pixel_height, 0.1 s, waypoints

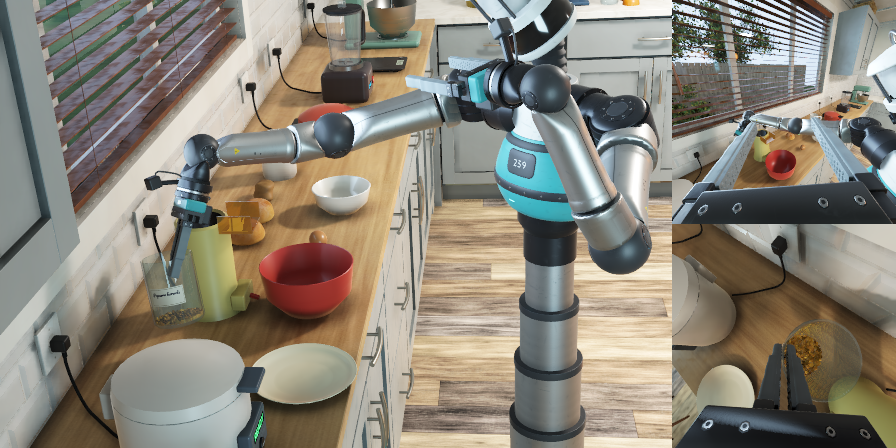R -365 824 1658, -30 87 -39, -44 24 86, 7. L 123 436 1512, -60 7 80, 79 -11 60, 80. Camera 1011, -3 41 91, 100 7 0

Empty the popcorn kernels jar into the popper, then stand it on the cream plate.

R171256213489512495493 L434071576
